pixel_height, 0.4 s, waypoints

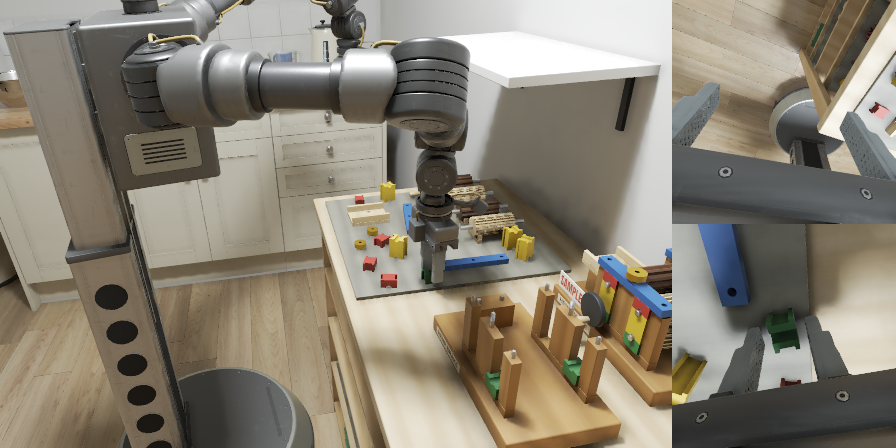R 162 541 832, 0 100 0, 26 0 -97, 39. L 26 355 1436, 0 100 0, 31 0 -95, 110. Base. Camera 575, -2 46 89, 100 5 0

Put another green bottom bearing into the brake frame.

R431270031500500500461 L350101220 B500500499
